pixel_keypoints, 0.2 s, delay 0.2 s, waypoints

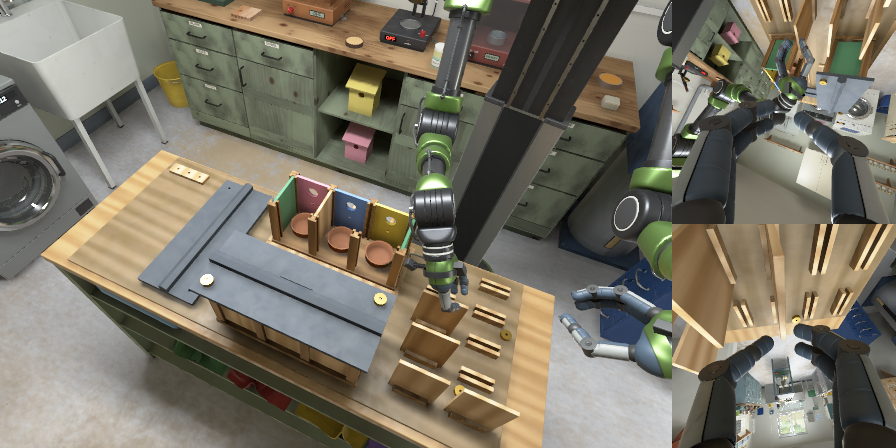R 270 163 831, 46 63 62, 36 -78 52, 22, tips 0 -20 145, 12 19 146, -12 19 146. L 369 133 568, -48 -18 86, -69 67 -25, 21, tips 0 20 146, 12 -18 146, -12 -19 146. Base. Camera 936, 4 -62 -78

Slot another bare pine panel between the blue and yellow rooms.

R604563500617622498622593502t500499500i500499500m500500500 L838681500731644499746612502t500500500i500500500m500501499 B500500500
